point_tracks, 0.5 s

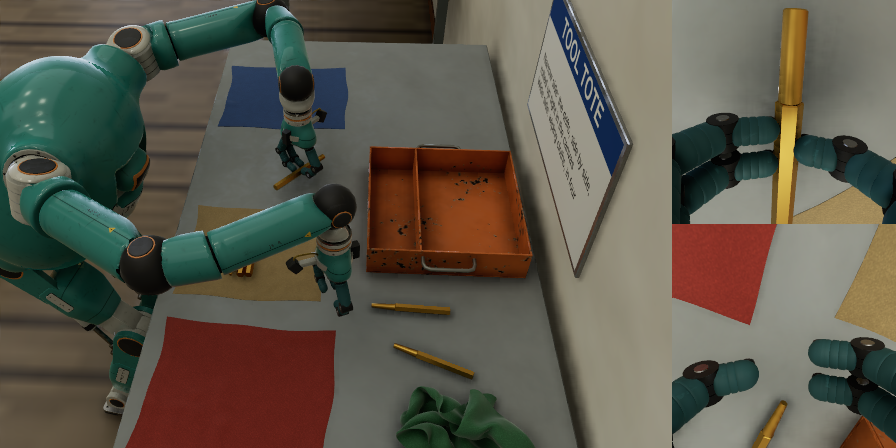R -4 136 1216, -1 70 71, -36 -66 65, 28, tips 0 -23 130, 12 22 131, -12 22 131. L -80 -119 1501, 0 71 71, 71 50 -49, 8, tips 0 14 130, 12 -11 131, -12 -11 131. Base. Camera 1022, 0 -70 -71
0: (332.9, 253.5, 1.130)
1: (337.4, 306.9, 1.200)
2: (328.0, 287.6, 1.232)
3: (0.000, -0.023, 0.130)
4: (0.012, 0.022, 0.131)
5: (-0.012, 0.022, 0.131)
10: (297.5, 127.9, 1.416)
11: (303.9, 173.3, 1.494)
12: (295.4, 167.6, 1.508)
13: (0.000, 0.014, 0.130)
14: (0.012, -0.011, 0.131)
15: (-0.012, -0.011, 0.131)
base: (0.000, 0.000, 0.000)

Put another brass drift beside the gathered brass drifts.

0: (332.8, 253.6, 1.131)
1: (337.3, 307.0, 1.200)
2: (328.0, 287.7, 1.232)
5: (-0.012, 0.022, 0.130)
10: (283.5, 149.2, 1.366)
11: (290.3, 193.6, 1.447)
12: (282.7, 190.5, 1.454)
13: (0.000, 0.007, 0.125)
14: (0.012, -0.006, 0.128)
15: (-0.012, -0.004, 0.127)
